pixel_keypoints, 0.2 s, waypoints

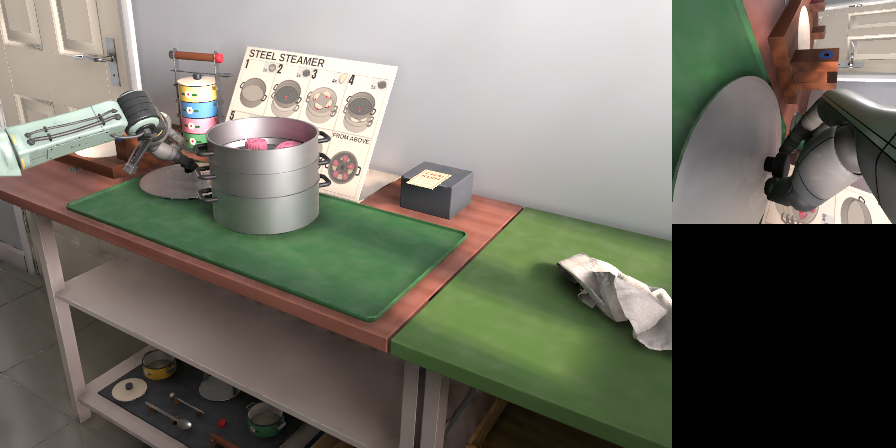R -345 -142 1467, 55 40 73, -66 -32 67, 18, tips 20 30 149, 20 82 150, 8 52 89, -14 49 80. Camera 558, 1 -90 -43

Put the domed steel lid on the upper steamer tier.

R310368500353409501347405498t500506500i500500500m500500500r500500500
